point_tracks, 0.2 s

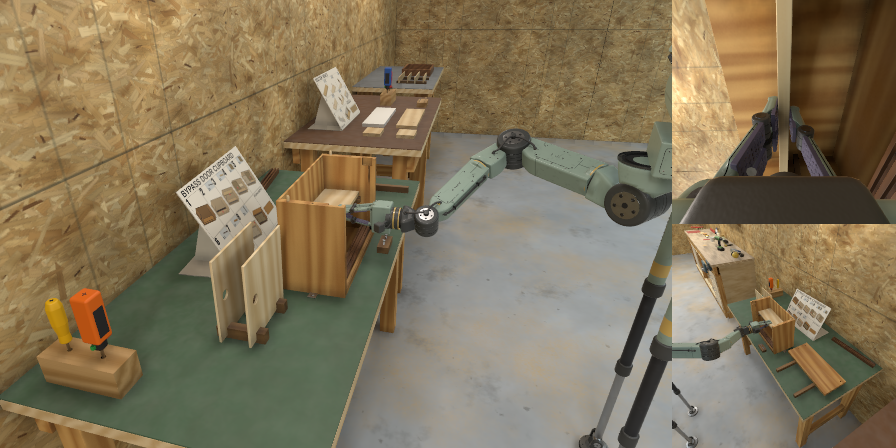R 19 -32 1363, -96 -10 27, 2 91 42, 12. Base. Camera 731, -2 -89 -45
0: (381.4, 216.0, 1.331)
1: (341.3, 207.1, 1.357)
2: (341.4, 217.0, 1.370)
base: (0.000, 0.000, 0.000)

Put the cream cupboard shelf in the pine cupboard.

0: (380.7, 219.4, 1.337)
1: (340.9, 211.8, 1.365)
2: (341.0, 218.0, 1.373)
